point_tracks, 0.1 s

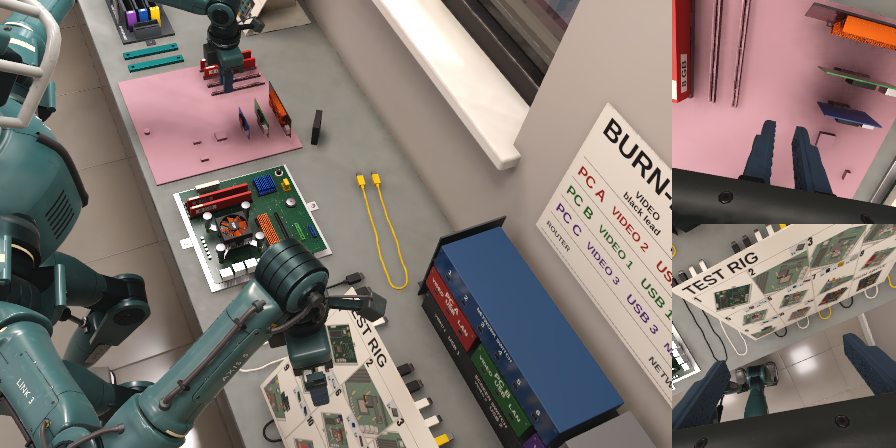R -33 171 878, 7 56 82, 22 80 -56, 110. L -254 -323 1551, -11 59 80, 41 76 -51, 18. Base. Camera 1170, 11 -59 -80
0: (300.1, 312.2, 0.779)
1: (300.5, 310.4, 0.914)
2: (320.3, 400.9, 0.841)
10: (223.9, 40.7, 1.455)
11: (227.8, 88.2, 1.541)
12: (222.4, 77.5, 1.560)
base: (0.000, 0.000, 0.000)

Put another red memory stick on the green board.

0: (300.1, 312.0, 0.779)
1: (300.5, 310.3, 0.914)
2: (320.3, 400.8, 0.841)
10: (226.0, 24.8, 1.497)
11: (229.7, 71.8, 1.584)
12: (224.5, 61.5, 1.603)
